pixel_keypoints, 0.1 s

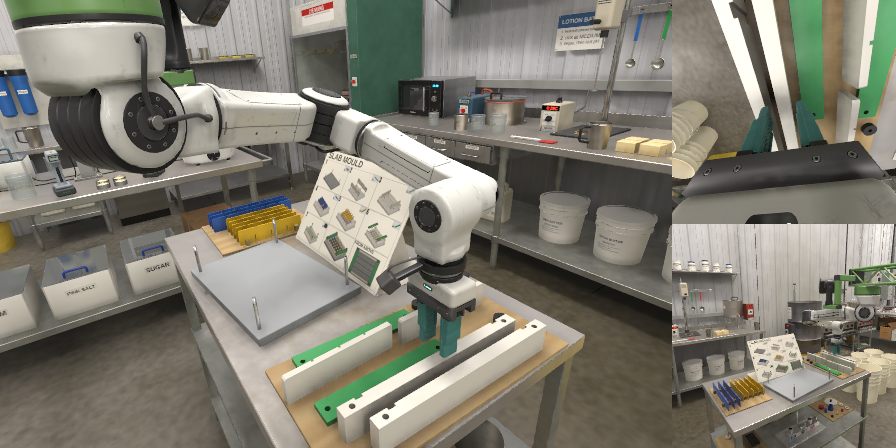R 163 185 617, 7 92 39, -51 -30 80, 35. Base. Camera 526, -7 -92 -39

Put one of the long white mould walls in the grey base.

R603577503 B500500500
